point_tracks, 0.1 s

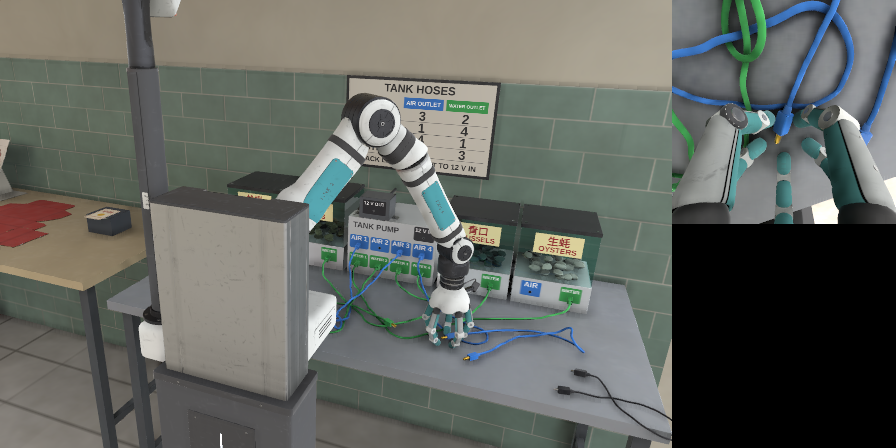R 287 294 1375, -2 94 34, -29 32 -90, 45, tips 0 -31 147, 29 -9 147, 18 24 147, -18 25 146, -29 -9 146. Base. Camera 751, 2 -94 -34
0: (449.2, 294.4, 1.334)
1: (446.1, 329.2, 1.404)
2: (443.5, 342.0, 1.345)
3: (0.000, -0.031, 0.147)
4: (0.029, -0.009, 0.147)
5: (0.018, 0.024, 0.147)
6: (-0.018, 0.025, 0.146)
7: (-0.029, -0.009, 0.146)
base: (0.000, 0.000, 0.000)

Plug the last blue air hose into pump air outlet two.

0: (449.7, 295.7, 1.335)
1: (446.7, 330.0, 1.407)
2: (443.9, 343.6, 1.345)
3: (0.000, -0.032, 0.147)
4: (0.031, -0.010, 0.146)
5: (0.019, 0.026, 0.146)
6: (-0.019, 0.027, 0.146)
7: (-0.031, -0.010, 0.146)
